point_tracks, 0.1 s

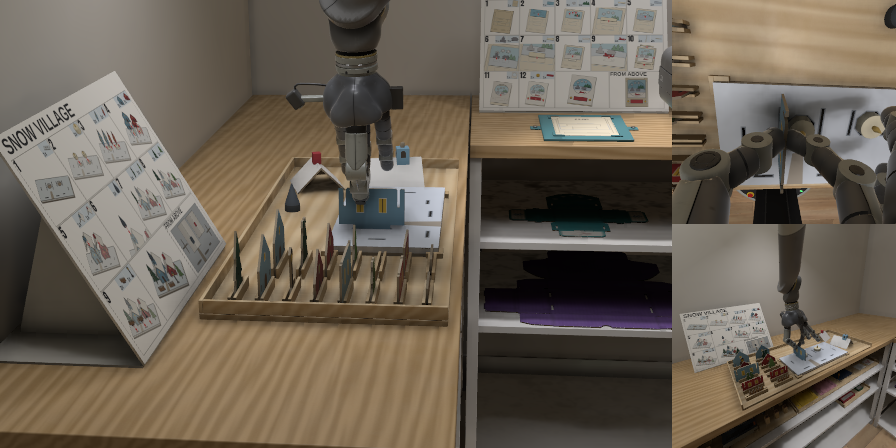R 37 -55 1617, 4 92 38, 12 -38 92, 0, tips 0 -10 175, 30 100 175, 0 9 177, -30 108 170. Base. Camera 531, -2 -95 -31
0: (357.3, 107.8, 1.571)
1: (359.5, 188.4, 1.608)
2: (360.8, 183.6, 1.626)
3: (0.000, -0.010, 0.175)
4: (0.030, 0.100, 0.175)
5: (0.000, 0.009, 0.177)
6: (-0.030, 0.108, 0.170)
base: (0.000, 0.000, 0.000)

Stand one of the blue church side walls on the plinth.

0: (357.3, 111.3, 1.573)
1: (359.5, 191.8, 1.609)
2: (360.8, 187.0, 1.628)
3: (0.000, 0.015, 0.159)
5: (0.000, -0.031, 0.150)
6: (-0.030, 0.109, 0.170)
